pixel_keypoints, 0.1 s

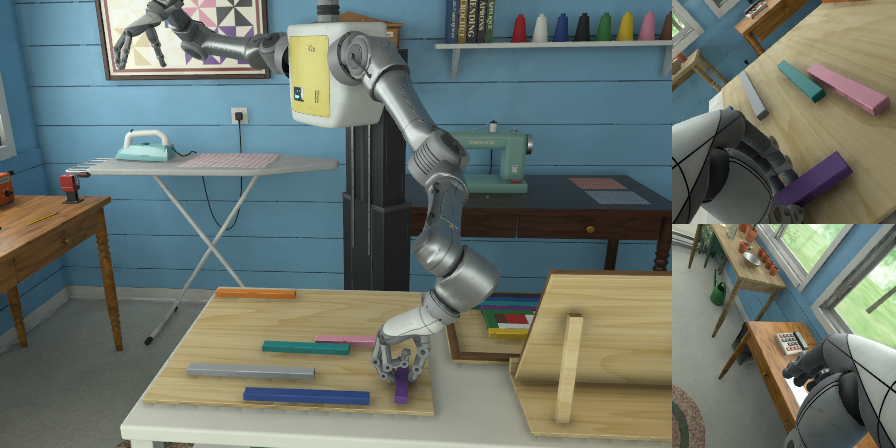R -570 -473 1651, 1 95 32, -84 18 -51, 104, tips 9 -10 133, 25 112 135, 7 113 135, -11 113 131. L 119 271 1011, 1 95 31, 99 4 -17, 18, tips 16 -33 134, 25 -68 136, 7 -67 136, -11 -43 68. Base. Camera 604, -2 -95 -31

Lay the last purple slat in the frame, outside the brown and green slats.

R302196500328259500286261500 L567615498573706500560704497t500496499i500502500m500503499r500500499 B500500500
